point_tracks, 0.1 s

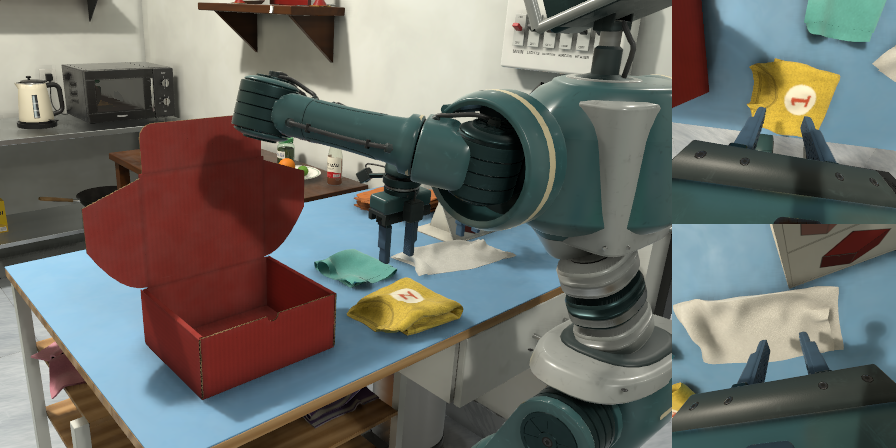R 319 12 1493, -4 94 34, 83 -16 54, 42. L 114 53 1161, -3 92 38, 80 -20 56, 50. Base. Camera 570, 3 -94 -33
0: (472.8, 180.0, 1.452)
1: (457.9, 230.1, 1.477)
2: (476.3, 225.8, 1.510)
10: (400.4, 191.1, 1.115)
11: (409.5, 247.3, 1.181)
12: (381.6, 255.9, 1.141)
base: (0.000, 0.000, 0.000)

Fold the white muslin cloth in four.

0: (482.8, 178.7, 1.466)
1: (467.9, 228.5, 1.489)
2: (486.0, 224.5, 1.522)
